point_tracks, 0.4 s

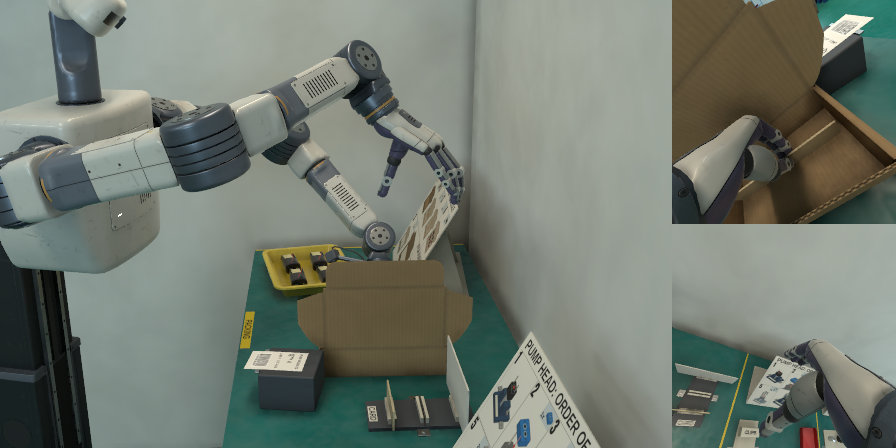R 133 -51 1354, 2 95 31, 97 6 -24, 96, tips 15 -12 123, 21 106 124, 4 106 125, -13 107 122, -28 104 102. L 79 254 1801, 3 96 28, 5 -28 96, 0, tips 15 -41 125, 23 -55 125, 7 -54 126, -10 -43 56, -22 -42 51. Base. Camera 846, -2 -95 -31
0: (419.1, 116.7, 1.317)
1: (382.7, 189.1, 1.368)
2: (454.6, 192.7, 1.340)
3: (0.015, -0.012, 0.123)
4: (0.021, 0.106, 0.124)
5: (0.004, 0.106, 0.125)
6: (-0.013, 0.107, 0.122)
7: (-0.028, 0.104, 0.102)
10: (370.9, 289.7, 1.767)
11: (372.1, 340.6, 1.810)
12: (372.0, 344.5, 1.791)
13: (0.015, -0.041, 0.125)
14: (0.023, -0.055, 0.125)
15: (0.007, -0.054, 0.126)
16: (-0.010, -0.043, 0.056)
17: (-0.022, -0.042, 0.051)
base: (0.000, 0.000, 0.000)

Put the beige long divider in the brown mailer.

0: (419.2, 116.8, 1.317)
1: (382.8, 189.2, 1.368)
2: (454.7, 192.8, 1.340)
10: (370.9, 291.6, 1.768)
11: (372.1, 342.4, 1.812)
12: (372.0, 346.3, 1.793)
13: (0.015, -0.053, 0.121)
14: (0.022, -0.049, 0.123)
15: (0.006, -0.046, 0.122)
17: (-0.021, -0.041, 0.052)
base: (0.000, 0.000, 0.001)
